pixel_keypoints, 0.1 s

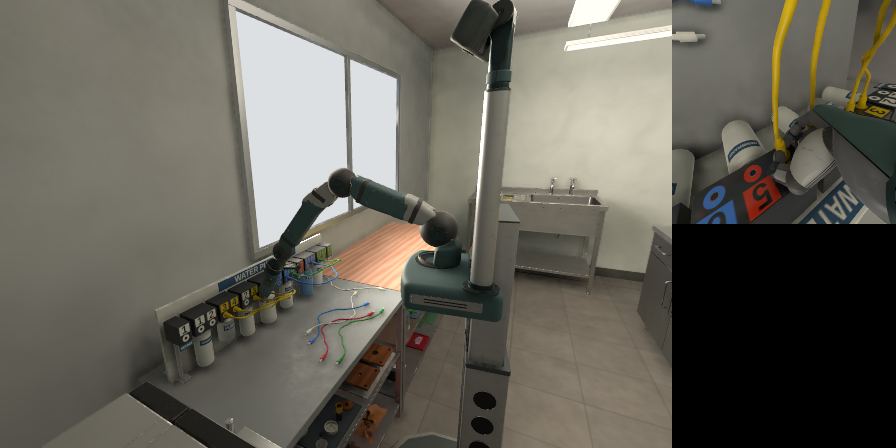R -293 283 1318, -31 41 86, -36 78 -51, 2, tips 21 35 107, 19 59 108, 7 44 63. Base. Camera 768, -4 -97 -25

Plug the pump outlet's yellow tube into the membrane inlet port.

R433589498429598496428601501t500521486i503480486m500500500 B500500500
